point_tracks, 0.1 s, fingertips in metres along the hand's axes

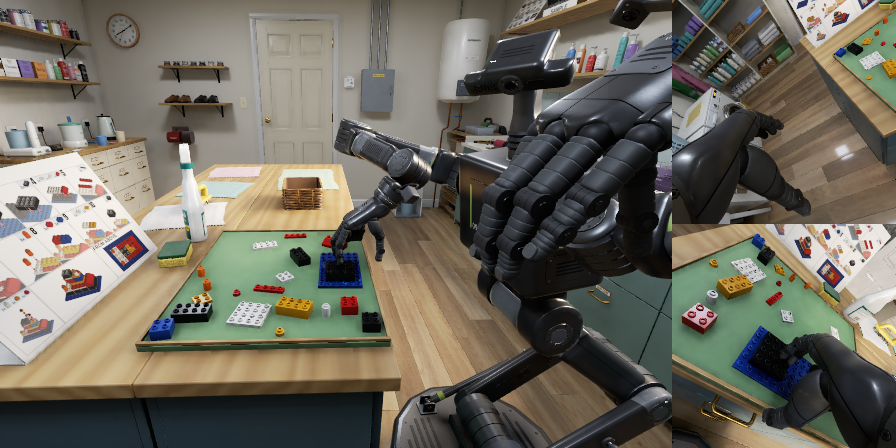R 54 74 759, 1 93 36, -100 2 -1, 73, tips 15 4 124, 25 91 126, 7 92 127, -10 40 66, -21 39 59. L 163 14 237, -1 93 35, 99 -3 11, 96, tips 15 12 123, 21 -106 124, 4 -106 125, -13 -107 122, -28 -104 102. Base. Camera 392, 1 -94 -35
0: (359.3, 205.3, 0.716)
1: (378.8, 254.9, 0.759)
2: (338.3, 255.7, 0.758)
3 thumb: (0.015, 0.004, 0.124)
4 index: (0.025, 0.091, 0.126)
5 middle: (0.007, 0.092, 0.127)
6 ring: (-0.010, 0.040, 0.066)
7 little: (-0.021, 0.039, 0.059)
10: (615.8, 56.0, 0.194)
11: (636.7, 240.1, 0.243)
12: (487.3, 246.5, 0.231)
13 thumb: (0.015, 0.012, 0.123)
14 index: (0.021, -0.106, 0.124)
15 middle: (0.004, -0.106, 0.125)
16 ring: (-0.013, -0.107, 0.122)
17 little: (-0.028, -0.104, 0.102)
base: (0.000, 0.000, 0.000)

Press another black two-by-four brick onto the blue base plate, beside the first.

0: (354.5, 200.6, 0.716)
1: (376.1, 250.7, 0.756)
2: (334.4, 251.4, 0.760)
3 thumb: (0.015, 0.004, 0.125)
4 index: (0.026, 0.094, 0.125)
5 middle: (0.006, 0.093, 0.127)
7 little: (-0.021, 0.040, 0.059)
10: (614.0, 56.6, 0.195)
11: (635.5, 240.5, 0.243)
12: (486.0, 247.0, 0.231)
